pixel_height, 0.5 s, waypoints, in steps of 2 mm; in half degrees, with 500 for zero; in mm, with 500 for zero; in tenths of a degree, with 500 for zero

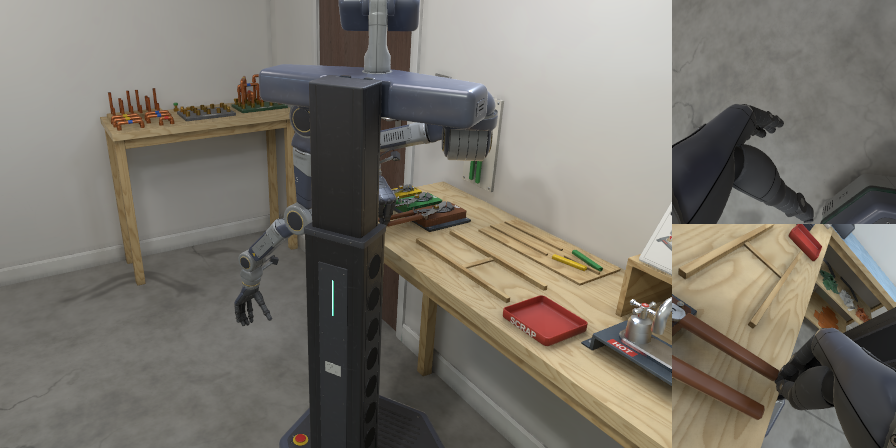R 144 712 1599, -2 100 -1, 47 0 -88, 0, tips 11 46 123, 16 52 126, 7 44 66, -9 40 59, -21 40 53. L -260 1117 1693, 36 88 -32, 66 -48 -57, 96, tips 15 12 123, 21 -106 124, 4 -106 125, -13 -107 122, -28 -104 102. Base. Camera 1612, 0 41 91, 100 0 0

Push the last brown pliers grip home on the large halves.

R384221449499500502500t508531482i508462477m500501497r500501498l500501499 L258318248500500500500
